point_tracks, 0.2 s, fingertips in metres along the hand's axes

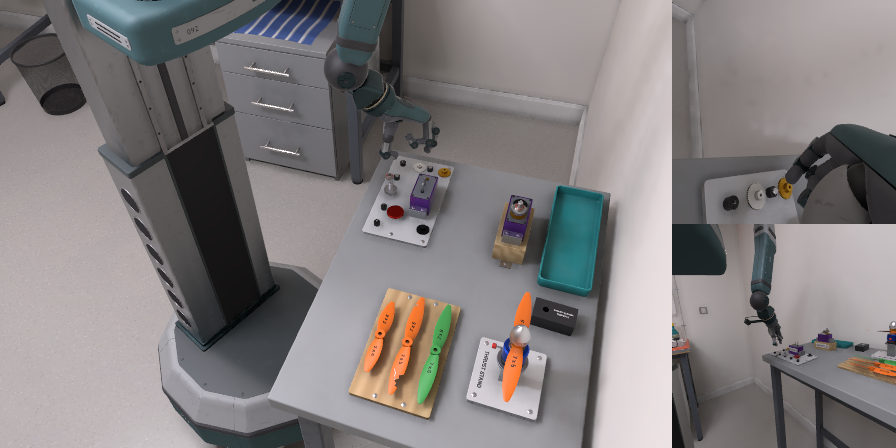R 145 -134 1173, 12 81 58, 95 -26 17, 33, tips 16 15 110, 15 82 116, 6 44 74. Base. Camera 844, -6 -66 -75
0: (406.7, 96.7, 1.104)
1: (396.7, 157.3, 1.169)
2: (422.3, 150.8, 1.178)
3 thumb: (0.016, 0.015, 0.110)
4 index: (0.015, 0.082, 0.116)
5 middle: (0.006, 0.044, 0.074)
base: (0.000, 0.000, 0.000)

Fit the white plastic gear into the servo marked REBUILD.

0: (413.7, 98.3, 1.111)
1: (408.5, 157.9, 1.177)
2: (428.0, 152.2, 1.183)
3 thumb: (0.017, 0.024, 0.107)
4 index: (0.016, 0.072, 0.108)
5 middle: (0.006, 0.044, 0.075)
